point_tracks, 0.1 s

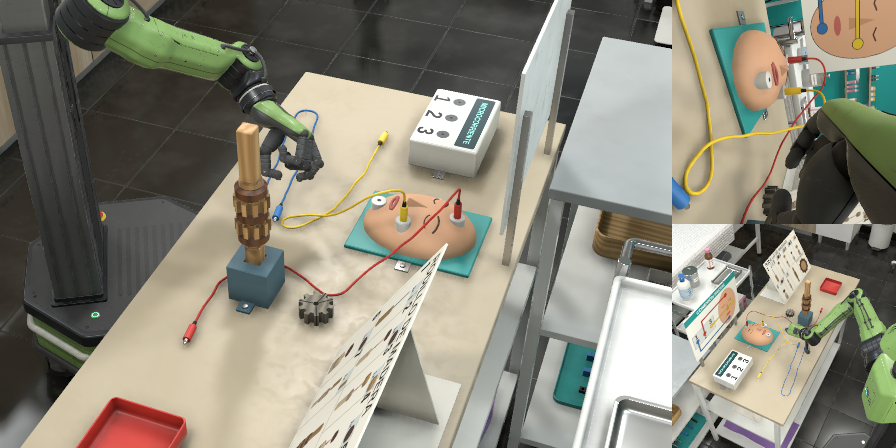R -81 -70 1743, -8 99 -10, 97 5 -23, 13, tips 17 27 106, 17 67 108, 6 44 74, -10 40 66. Base. Camera 1155, 0 -77 -64
0: (293.1, 112.3, 1.756)
1: (277.9, 181.3, 1.747)
2: (296.5, 182.2, 1.740)
3: (0.017, 0.027, 0.106)
4: (0.017, 0.067, 0.108)
5: (0.006, 0.044, 0.074)
6: (-0.010, 0.040, 0.066)
base: (0.000, 0.000, 0.000)

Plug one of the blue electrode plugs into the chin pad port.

0: (280.9, 111.3, 1.787)
1: (268.3, 179.9, 1.794)
2: (286.6, 180.8, 1.788)
6: (-0.010, 0.041, 0.065)
